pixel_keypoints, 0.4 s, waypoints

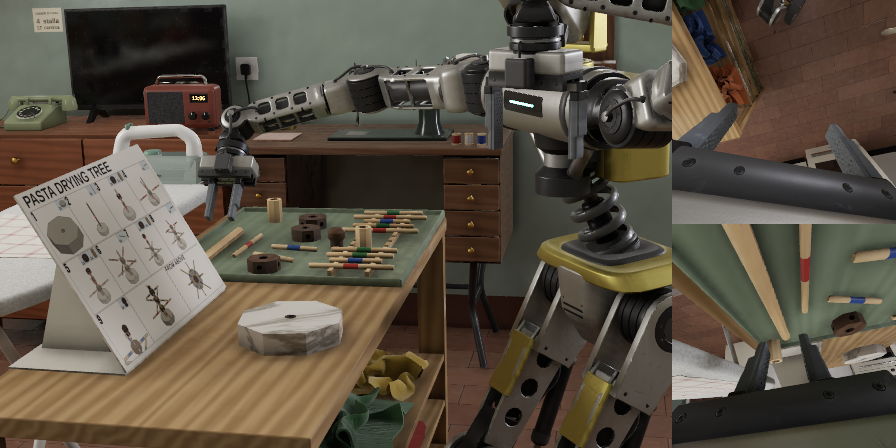R -230 -20 2228, -13 90 -42, 97 2 -25, 37. L 254 -102 1432, 4 97 24, 73 14 -67, 110. Base. Camera 1391, -4 -97 -24

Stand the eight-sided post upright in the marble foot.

R395405501372483501399484501 L696239501739387501654373501 B505500513
